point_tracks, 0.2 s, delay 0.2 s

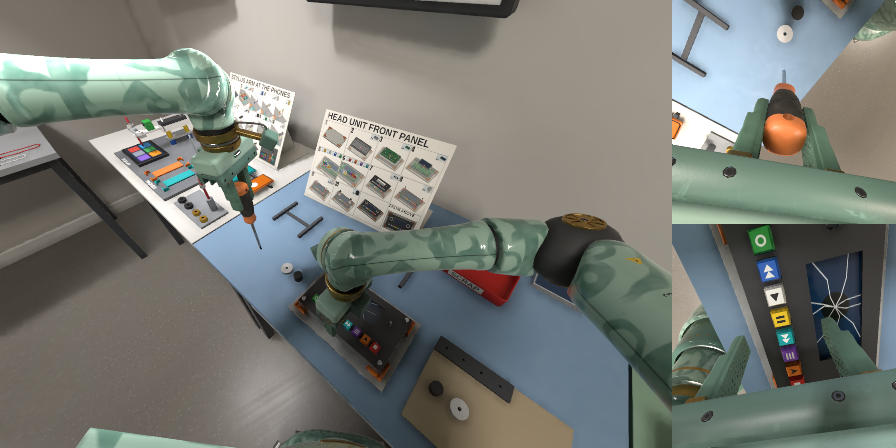R 17 191 507, 0 69 72, 64 -55 53, 72. L -192 -52 494, 1 69 72, -30 69 -66, 31. Base. Camera 573, 0 -69 -72
0: (344.7, 284.9, 0.420)
1: (328.8, 331.0, 0.482)
2: (356.0, 298.0, 0.531)
10: (221.4, 143.4, 0.408)
11: (234.4, 205.8, 0.477)
12: (248.3, 190.4, 0.511)
base: (0.000, 0.000, 0.000)

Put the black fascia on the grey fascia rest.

0: (345.0, 287.5, 0.429)
1: (329.5, 332.5, 0.492)
2: (356.1, 300.0, 0.540)
10: (221.4, 143.3, 0.408)
11: (238.8, 200.8, 0.487)
12: (244.2, 194.8, 0.501)
